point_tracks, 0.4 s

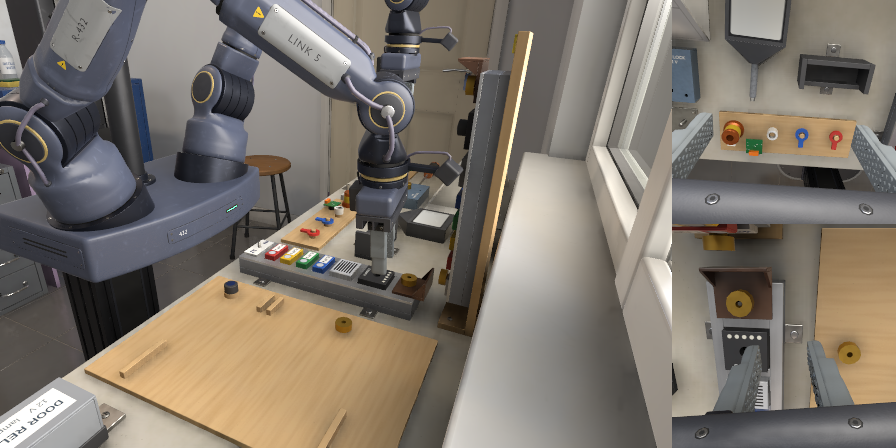R 69 49 631, 4 89 46, -33 45 -83, 36. L 122 -214 862, -3 92 40, -43 35 -83, 110. Base. Camera 1149, 3 -92 -40
0: (382.6, 180.3, 0.576)
1: (386.5, 247.0, 0.655)
2: (377.3, 266.4, 0.608)
10: (401.1, 52.5, 0.814)
11: (385.2, 121.6, 0.808)
12: (405.2, 112.2, 0.916)
base: (0.000, 0.000, 0.000)

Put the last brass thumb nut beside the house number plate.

0: (371.8, 184.8, 0.558)
1: (358.2, 253.5, 0.635)
2: (375.5, 273.2, 0.590)
10: (401.1, 52.5, 0.814)
11: (385.1, 121.6, 0.808)
12: (405.1, 112.2, 0.916)
